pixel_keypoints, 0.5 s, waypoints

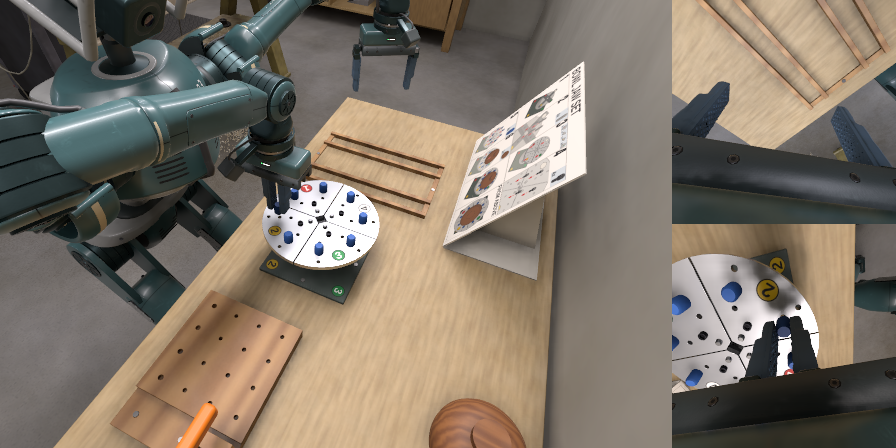R -103 -36 668, -5 67 74, -91 -33 24, 14. L 102 -315 843, -4 66 75, -99 8 -13, 106. Base. Camera 617, 5 -67 -75

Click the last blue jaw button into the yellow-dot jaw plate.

R436391506447475508437469503 L552206500 B500500500
